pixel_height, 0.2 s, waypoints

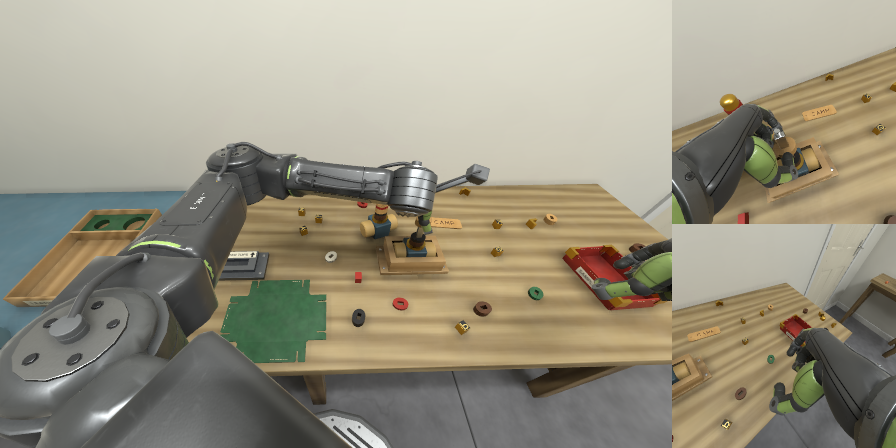R 397 319 207, -21 92 33, 85 0 52, 30, tips 16 16 107, 16 77 108, 6 44 74, -10 40 66, -22 40 59. L 201 407 412, 39 92 3, 3 1 -100, 14, tips 18 -25 107, 19 -62 109, 6 -45 63, -11 -42 56, -22 -42 50. Base. Head 34 45. Camera 554, 0 71 70, 100 0 0

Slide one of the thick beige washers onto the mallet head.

R603275235500500500501t499500501i500501500m500500500r500500500l500500499 L419228120500500500486t500496497i501511495m500500500r500500500l500500500 E499500
